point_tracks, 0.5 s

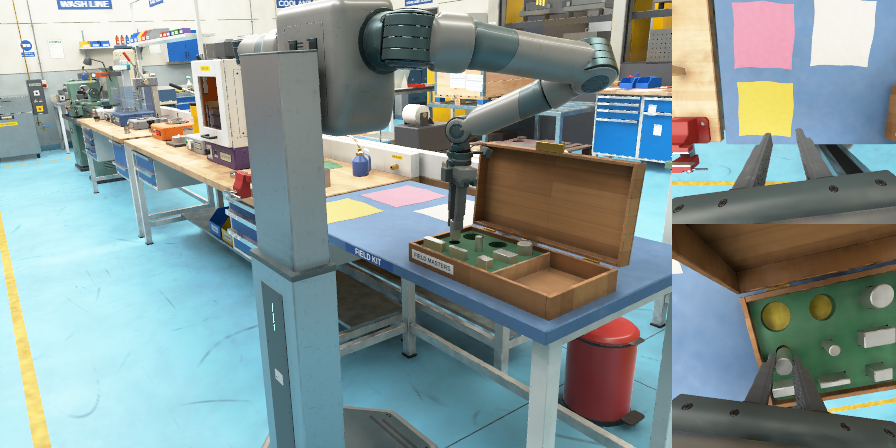R 329 -1 1531, 0 96 29, 22 28 -94, 28. L 42 -383 1900, 5 95 29, 65 19 -73, 41. Base. Camera 566, -5 -95 -30
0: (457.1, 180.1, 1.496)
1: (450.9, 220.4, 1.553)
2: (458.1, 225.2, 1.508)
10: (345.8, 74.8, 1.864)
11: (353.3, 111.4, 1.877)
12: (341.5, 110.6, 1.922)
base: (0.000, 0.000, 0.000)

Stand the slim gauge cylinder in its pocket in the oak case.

0: (456.7, 181.7, 1.498)
1: (451.2, 222.3, 1.551)
2: (456.9, 226.2, 1.515)
10: (345.9, 74.7, 1.864)
11: (353.4, 111.4, 1.877)
12: (341.5, 110.6, 1.921)
